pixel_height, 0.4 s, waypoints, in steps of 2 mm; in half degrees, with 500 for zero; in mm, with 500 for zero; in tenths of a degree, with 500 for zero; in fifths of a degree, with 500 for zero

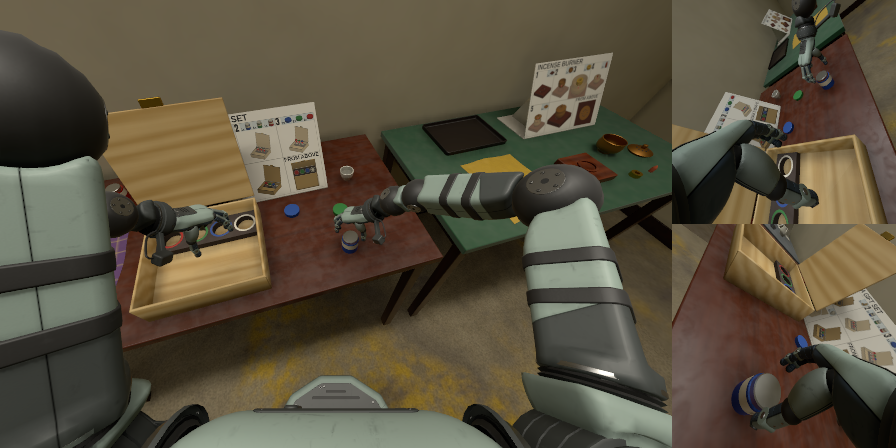R 44 609 426, -1 100 0, -90 -1 43, 68, tips 13 -1 105, 20 80 106, 5 79 105, -9 34 56. L -275 467 309, 1 100 0, -56 0 -83, 72, tips 13 3 105, 20 -82 106, 5 -81 105, -8 -34 56. Base. Head 0 53. Camera 1492, 0 80 60, 100 0 0

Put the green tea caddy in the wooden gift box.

R350238425500501500489t500504500i500495500m500492500r500500501 L212238513500500500501t500500500i500500500m500499500r500500501 E501500
